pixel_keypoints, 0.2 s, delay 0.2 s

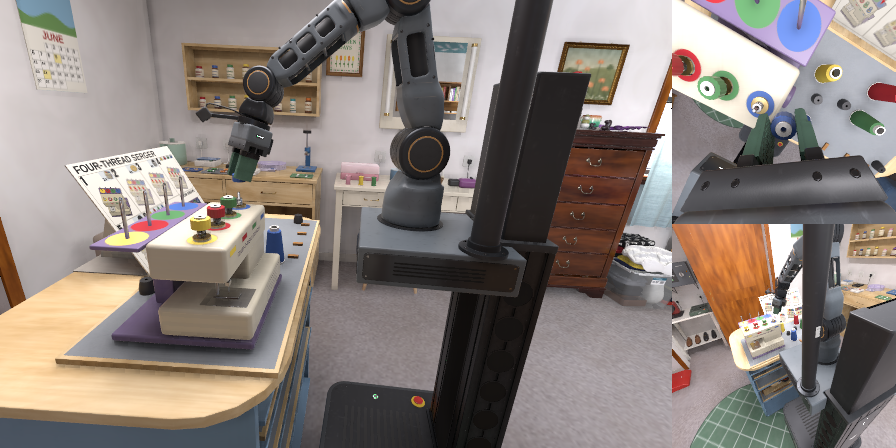R -211 -112 710, -31 94 13, -59 -30 75, 28. Base. Camera 406, 5 -94 -33

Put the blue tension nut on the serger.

R420347448408434452401429441
